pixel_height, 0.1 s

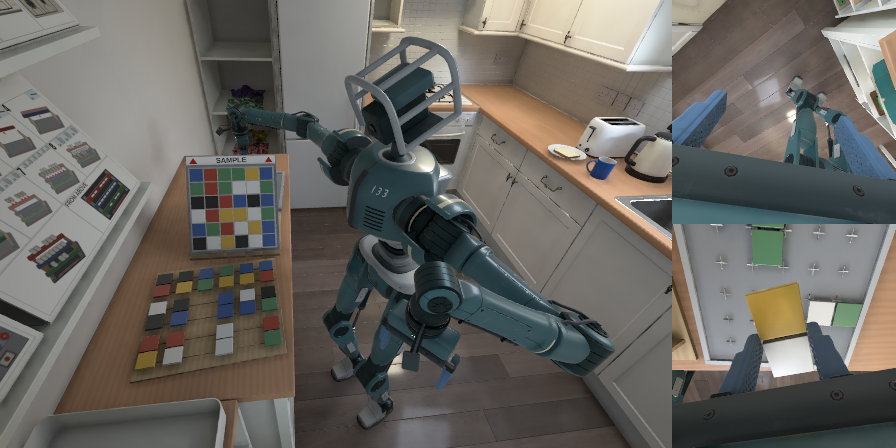R -381 704 1336, 1 100 1, -36 -1 93, 46. L 165 580 325, 0 100 0, -76 0 65, 110. Base. Camera 876, 2 62 78, 100 -4 0

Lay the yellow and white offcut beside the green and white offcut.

R254164127500513500492 L411360296
